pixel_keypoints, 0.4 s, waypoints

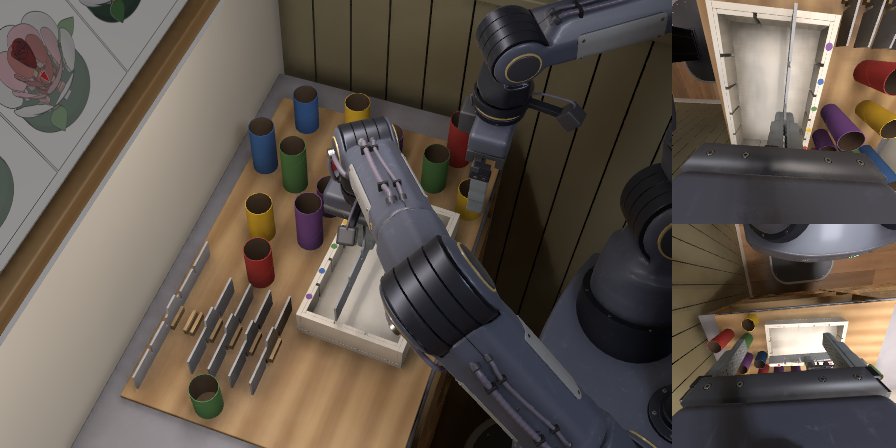R 201 -72 1176, 1 58 82, -34 77 -54, 110. L 46 22 1295, 4 53 85, -92 -31 23, 2. Base. Camera 1183, -1 -58 -82

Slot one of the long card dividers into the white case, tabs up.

R661326500661366500636473500 L528460506524525505535530506 B500500500
